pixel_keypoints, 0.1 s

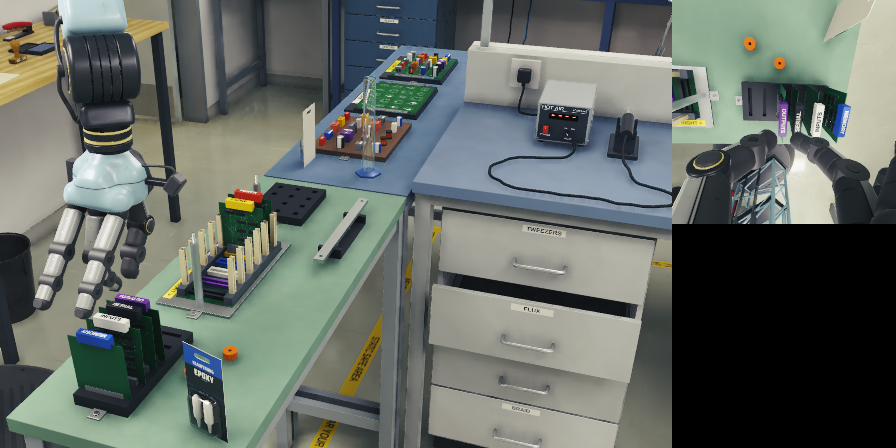R -292 63 1108, -2 91 40, -33 37 -87, 14, tips 0 -20 176, 30 124 157, 0 17 178, -30 123 159. Camera 1470, 0 -89 -46

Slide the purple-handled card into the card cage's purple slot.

R279451502294564504279582500t500500500i500500500m500500500r500502498
